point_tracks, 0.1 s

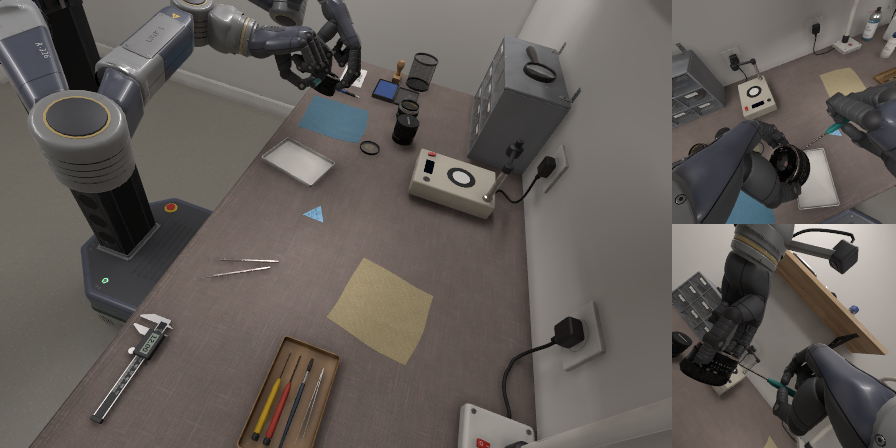R -27 -262 672, 55 66 51, 83 -44 -34, 0, tips 18 35 107, 19 54 109, 7 45 64, -10 43 57, -22 42 52. L -22 -315 764, -47 75 47, -87 -48 -10, 55, tips 15 -13 124, 24 -83 125, 6 -84 125, -10 -43 55, -22 -42 51. Camera 596, 16 -64 -75
0: (279.9, 21.3, 0.611)
1: (316.2, 85.1, 0.675)
2: (325.0, 79.0, 0.669)
3: (0.018, 0.035, 0.107)
4: (0.019, 0.054, 0.109)
5: (0.007, 0.045, 0.064)
6: (-0.010, 0.043, 0.057)
7: (-0.022, 0.042, 0.052)
10: (352.4, 16.5, 0.708)
11: (309.1, 64.9, 0.760)
12: (340.0, 83.4, 0.768)
13: (0.015, -0.013, 0.124)
14: (0.024, -0.083, 0.125)
15: (0.006, -0.084, 0.125)
16: (-0.010, -0.043, 0.055)
17: (-0.022, -0.042, 0.051)

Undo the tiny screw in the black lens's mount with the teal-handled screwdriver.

0: (272.2, 28.3, 0.617)
1: (317.2, 85.3, 0.675)
2: (324.9, 77.6, 0.667)
3: (0.018, 0.040, 0.105)
4: (0.020, 0.050, 0.106)
10: (352.5, 16.3, 0.708)
11: (312.3, 66.6, 0.761)
12: (337.0, 81.4, 0.767)
13: (0.019, -0.056, 0.111)
14: (0.022, -0.062, 0.122)
15: (0.006, -0.063, 0.120)
16: (-0.010, -0.044, 0.055)
17: (-0.021, -0.042, 0.051)
